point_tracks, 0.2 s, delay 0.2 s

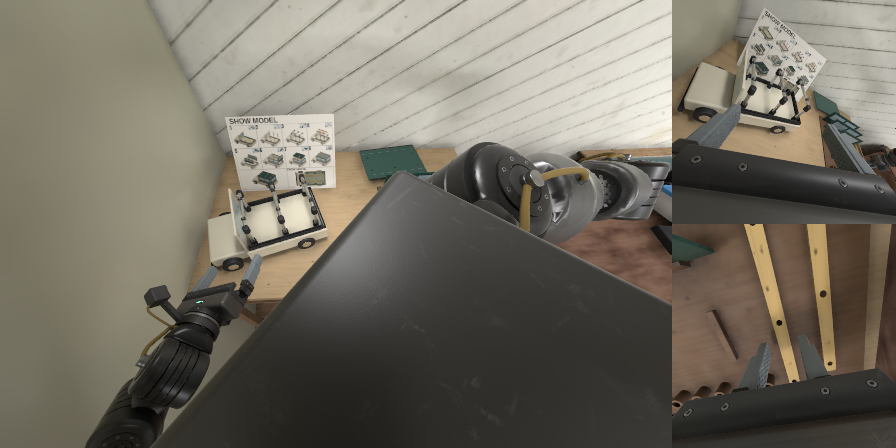R 492 22 869, 0 54 84, 100 -5 3, 38. L -222 94 502, 7 -58 81, 93 -26 -26, 110. Base. Head -52 57. Camera 791, 0 -54 -84
0: (482.1, 210.4, 0.767)
1: (457.6, 229.3, 0.868)
2: (472.6, 228.5, 0.869)
10: (203.9, 315.9, 0.404)
11: (258.2, 259.5, 0.485)
12: (209.6, 272.2, 0.519)
base: (0.000, 0.000, 0.000)
head: (-0.908, 1.003)

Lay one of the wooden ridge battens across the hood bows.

0: (478.3, 215.1, 0.789)
1: (454.6, 233.0, 0.889)
2: (469.2, 232.3, 0.891)
10: (204.2, 315.8, 0.404)
11: (258.3, 259.4, 0.485)
12: (209.8, 272.2, 0.519)
head: (-0.906, 1.002)
